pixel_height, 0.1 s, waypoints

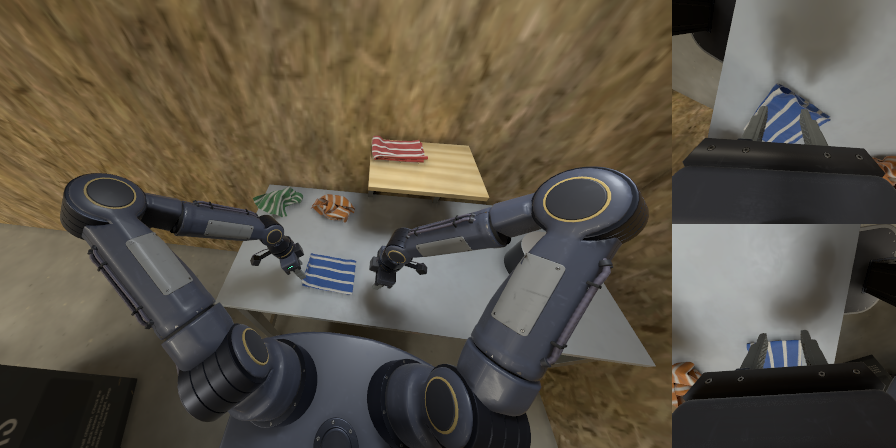R 133 689 311, -14 99 6, -18 4 -98, 47. L -123 707 352, 28 96 -5, -32 14 94, 46. Base. Head 8 52. Camera 791, 0 79 61, 100 0 0

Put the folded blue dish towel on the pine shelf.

R363279090499500501500 L304272079511530508500 B500500500 E499500
